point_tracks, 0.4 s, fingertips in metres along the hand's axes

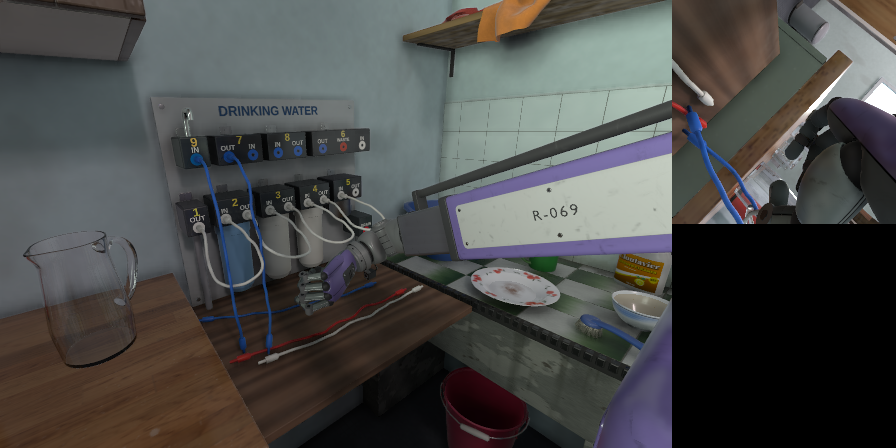R -85 136 631, -97 15 16, -5 57 -82, 9, tips 18 28 104, 18 68 105, 6 36 87, -9 31 79, -18 32 70. Base. Camera 462, -3 -95 -31
0: (351.4, 283.3, 0.611)
1: (293.9, 285.4, 0.642)
2: (291.7, 296.0, 0.619)
3 thumb: (0.018, 0.028, 0.104)
4 index: (0.018, 0.068, 0.105)
5 middle: (0.006, 0.036, 0.087)
6 ring: (-0.009, 0.031, 0.079)
7 little: (-0.018, 0.032, 0.070)
base: (0.000, 0.000, 0.000)

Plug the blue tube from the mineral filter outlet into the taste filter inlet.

0: (334.6, 297.9, 0.645)
1: (282.0, 310.4, 0.672)
2: (279.3, 317.6, 0.644)
4 index: (0.017, 0.068, 0.105)
6 ring: (-0.009, 0.031, 0.077)
7 little: (-0.018, 0.033, 0.071)
